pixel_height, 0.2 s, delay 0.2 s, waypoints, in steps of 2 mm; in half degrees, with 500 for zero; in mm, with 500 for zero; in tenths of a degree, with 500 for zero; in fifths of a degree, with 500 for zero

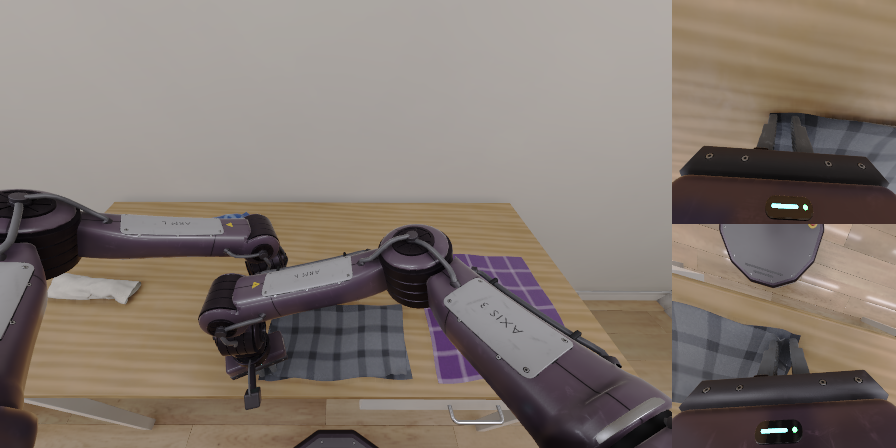R -157 645 173, 2 100 0, -94 2 -35, 16. L -149 645 318, 0 100 0, 100 0 1, 19. Base. Head 0 45. Camera 1480, 0 71 71, 100 0 0

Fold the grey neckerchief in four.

R270367415500501498493 L282309415501500500491 B501500500 E500500
